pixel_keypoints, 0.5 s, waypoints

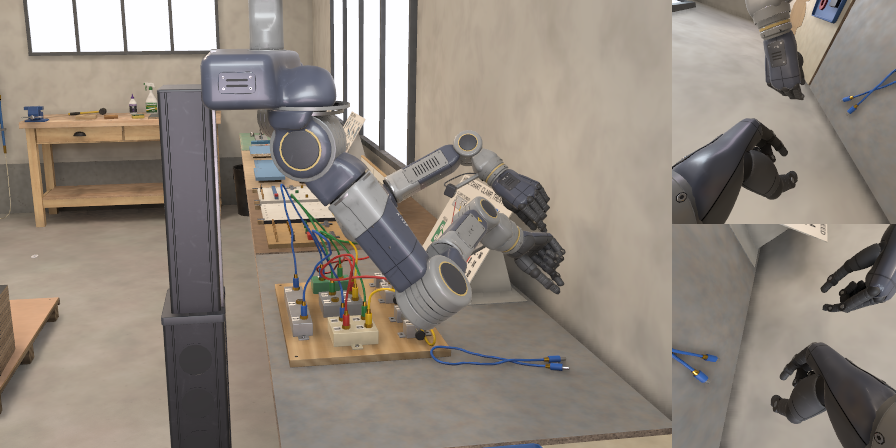R 443 121 1488, 66 75 -8, 44 -30 85, 14, tips 15 26 124, 15 67 126, 6 43 74, -10 40 66, -21 39 59. L 448 6 1646, 61 74 29, -27 -15 95, 14, tips 15 -26 124, 15 -67 125, 6 -43 74, -10 -40 66, -22 -39 59. Base. Camera 1524, -1 -97 -25

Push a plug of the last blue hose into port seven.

R675606520713677520716666520t500500500i500500500m500500500r500500500l500500500 L685521503718574493723578496t500500500i500500500m500500500r500500499l500500500 B500500500
